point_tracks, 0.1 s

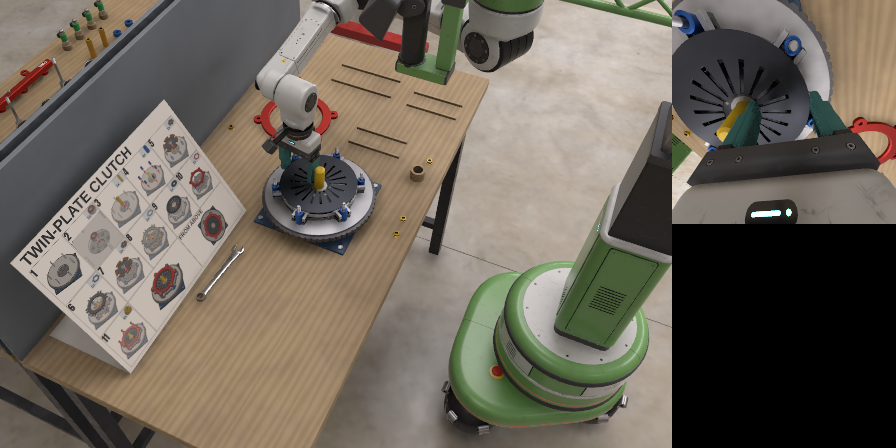R -90 -133 1580, -3 64 77, -83 -45 34, 69. Base. Camera 1250, 0 -62 -79
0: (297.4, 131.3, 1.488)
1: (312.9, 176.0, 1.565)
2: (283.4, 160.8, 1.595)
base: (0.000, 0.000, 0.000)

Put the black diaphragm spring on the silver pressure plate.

0: (297.5, 131.5, 1.488)
1: (315.8, 177.4, 1.562)
2: (281.3, 159.6, 1.598)
